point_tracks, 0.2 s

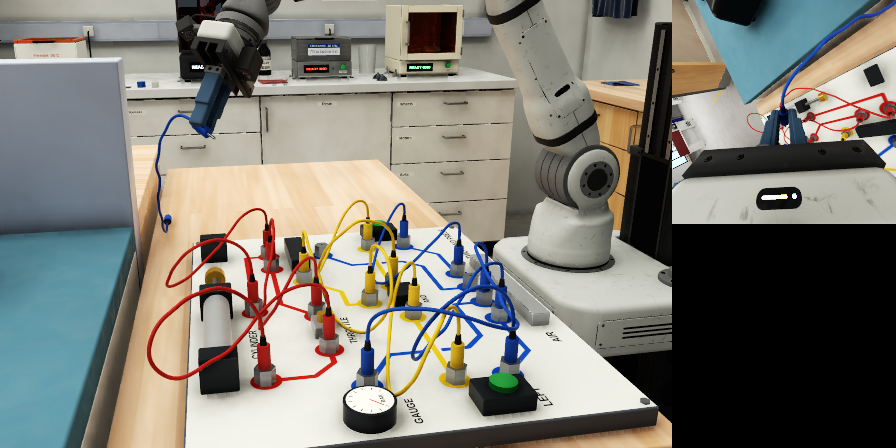R -176 -135 894, -29 91 -29, 22 36 91, 12. Base. Camera 402, 0 -95 -31
0: (232.0, 44.7, 0.929)
1: (197.0, 114.5, 0.879)
2: (206.8, 126.7, 0.908)
base: (0.000, 0.000, 0.000)

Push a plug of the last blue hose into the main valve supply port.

0: (259.9, 39.0, 0.960)
1: (228.1, 103.6, 0.906)
2: (229.7, 111.6, 0.925)
